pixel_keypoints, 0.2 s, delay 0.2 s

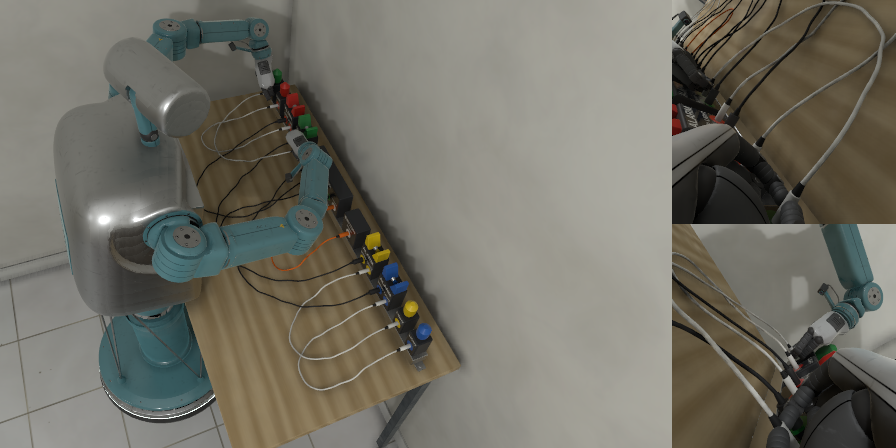R -125 -228 1708, -6 17 98, -43 -89 13, 0, tips 20 38 106, 19 55 108, 7 45 62. L -230 -438 1848, 2 37 93, -30 -88 36, 0, tips 22 -38 106, 19 -56 109, 6 -45 62. Base. Camera 1295, 11 -59 -80

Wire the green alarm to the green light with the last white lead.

R459371500461394500458385500t500499500i500501500m500500500 L426272499430302499432309499t500501500i500499500m500501501 B500500500
